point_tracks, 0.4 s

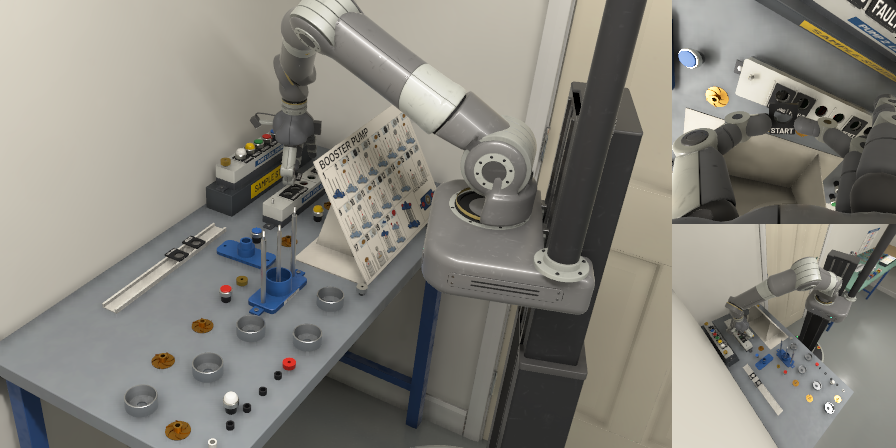R -105 -120 1951, -5 82 56, 14 -55 82, 26, tips 0 -27 158, 30 113 167, 0 22 160, -30 111 167. Base. Camera 1903, 6 -85 -53
0: (292.8, 130.0, 1.883)
1: (290.0, 178.6, 1.932)
2: (293.6, 169.1, 1.969)
3: (0.000, -0.027, 0.158)
4: (0.030, 0.113, 0.167)
5: (0.000, 0.022, 0.160)
6: (-0.030, 0.111, 0.167)
base: (0.000, 0.000, 0.000)

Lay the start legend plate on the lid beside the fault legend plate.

0: (305.6, 129.9, 1.948)
1: (301.7, 174.9, 2.005)
2: (308.0, 169.5, 2.027)
3: (0.000, -0.025, 0.157)
4: (0.030, 0.113, 0.166)
5: (0.000, 0.019, 0.159)
